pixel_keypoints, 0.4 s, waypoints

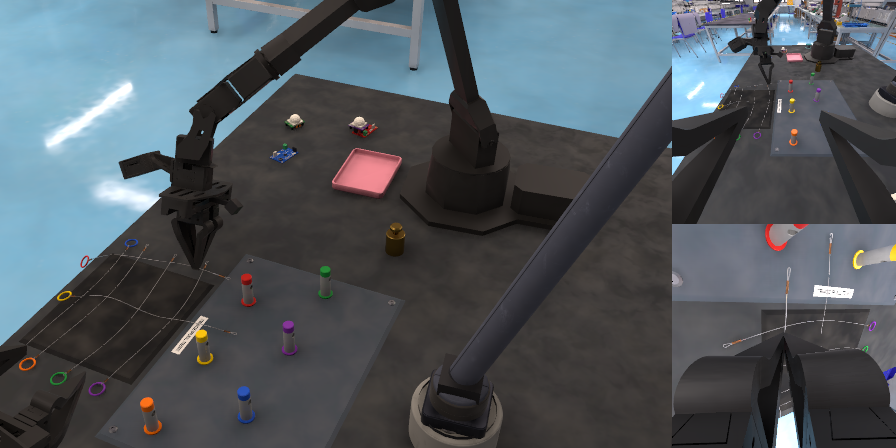R -195 51 976, -13 96 23, -24 20 -95, 0. L -262 133 640, 36 -26 90, 91 30 -28, 66. Camera 677, 0 -79 -61

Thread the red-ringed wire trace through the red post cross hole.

R368428498363553498357558498
